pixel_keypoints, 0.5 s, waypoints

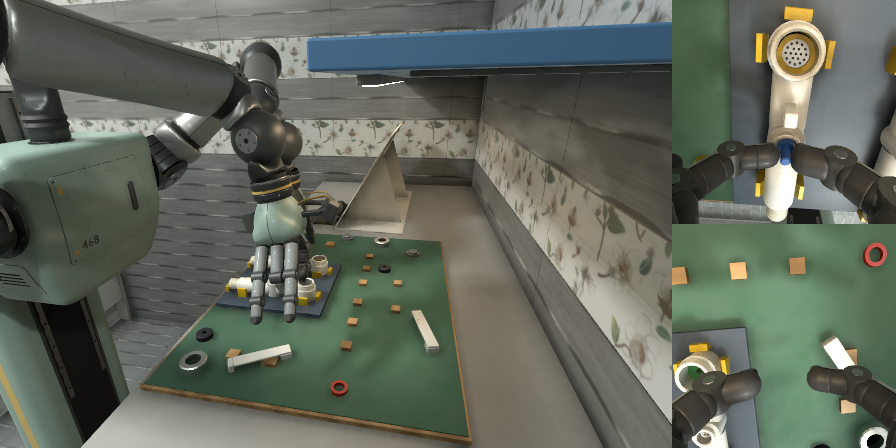R -60 99 565, 21 94 26, -21 30 -93, 29, tips 0 -24 129, 23 99 132, 0 22 131, -23 103 129. L -95 64 757, 2 93 37, -20 37 -91, 6, tips 0 13 129, 23 -82 143, 0 -11 131, -23 -82 143. Base. Camera 397, -2 -93 -37

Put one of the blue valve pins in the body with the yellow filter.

R443485501466583497458602505t500500500i500504496m500500500r500499500 L450463499452549496456538504t500501500i500500500m500499500r500500500 B500500500
